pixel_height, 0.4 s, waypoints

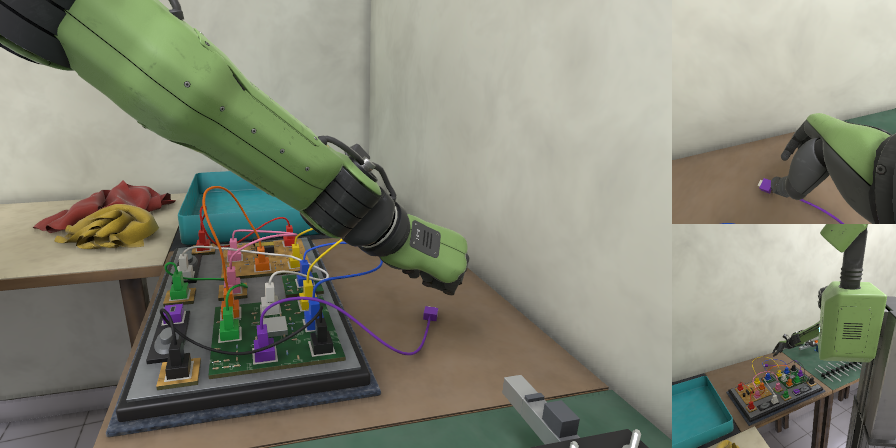R 127 261 556, 11 75 65, 97 5 -23, 16, tips 15 25 124, 15 69 125, 7 43 74, -10 40 66. Base. Camera 359, 0 32 95, 100 1 0

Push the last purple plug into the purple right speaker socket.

R428301053501504501499t500500500i500500500m500500500r500500500 B500500500
